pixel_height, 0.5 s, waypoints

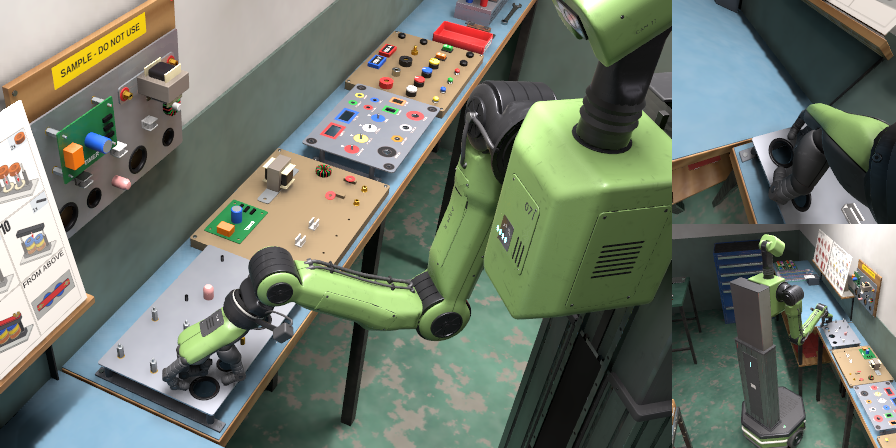R -121 994 800, 1 100 -6, -97 -1 -25, 30, tips 16 16 107, 16 79 108, 7 43 73, -10 40 65. Base. Camera 1011, 5 63 77, 100 -8 0

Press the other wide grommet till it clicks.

R203385022506490501501t500500500i500500500m500500501r500500500
